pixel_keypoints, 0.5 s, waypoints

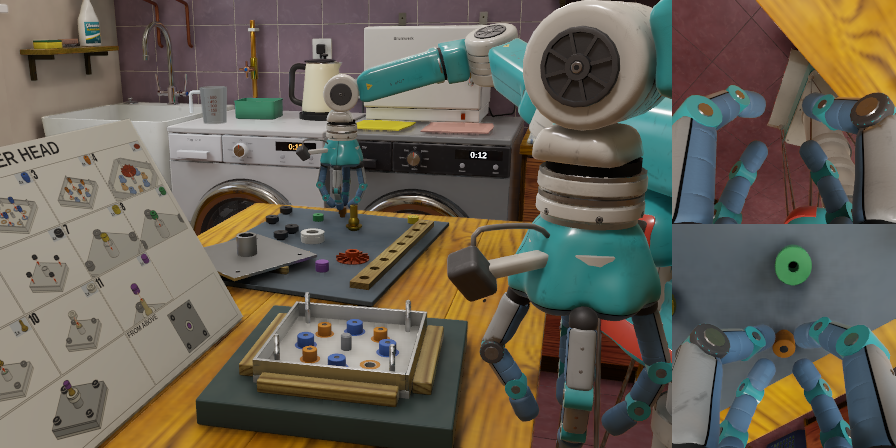R 12 -44 1415, 1 96 26, 23 -26 94, 22, tips 0 -17 123, 18 0 123, 0 18 123, -18 0 123. L 148 117 453, 0 96 27, -96 -7 26, 38, tips 0 25 123, 25 0 123, 0 -26 123, -25 0 123. Base. Camera 383, -1 -96 -27

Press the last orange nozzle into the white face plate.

R505383502504474509506471494t500514495i482500493m500482492r518500492 L748502500681764501783784498t500500500i501500500m500500500r499500500 B500500500
